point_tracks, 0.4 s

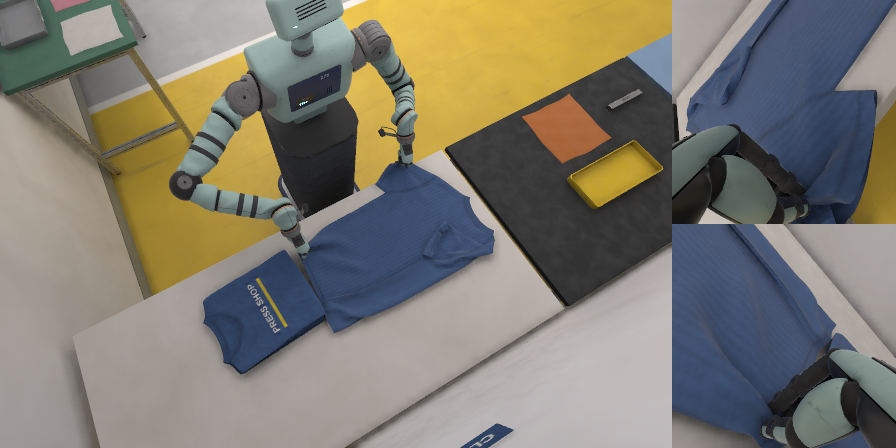R -111 92 1248, -1 31 95, 48 84 -27, 1, tips 12 29 105, 18 43 106, 2 43 106. L 253 -230 1363, -3 23 97, -37 -91 20, 0, tips 13 -26 104, 18 -36 103, 4 -35 104. Base. Camera 2051, -3 -36 -93
0: (300.6, 240.2, 1.134)
1: (302.1, 246.7, 1.251)
2: (304.8, 251.8, 1.245)
3: (0.012, 0.029, 0.105)
4: (0.018, 0.043, 0.106)
5: (0.002, 0.043, 0.106)
10: (407.9, 149.8, 1.246)
11: (399.8, 161.0, 1.365)
12: (401.9, 165.5, 1.361)
13: (0.013, -0.026, 0.104)
14: (0.018, -0.036, 0.103)
15: (0.004, -0.035, 0.104)
base: (0.000, 0.000, 0.000)

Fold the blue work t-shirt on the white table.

0: (294.8, 230.2, 1.147)
1: (296.5, 236.7, 1.265)
2: (299.0, 241.5, 1.260)
3: (0.017, 0.062, 0.088)
4: (0.015, 0.022, 0.095)
5: (0.004, 0.031, 0.099)
10: (404.6, 146.4, 1.253)
11: (396.2, 155.2, 1.373)
12: (398.0, 160.0, 1.370)
13: (0.016, -0.056, 0.091)
14: (0.014, -0.019, 0.094)
15: (0.005, -0.028, 0.099)
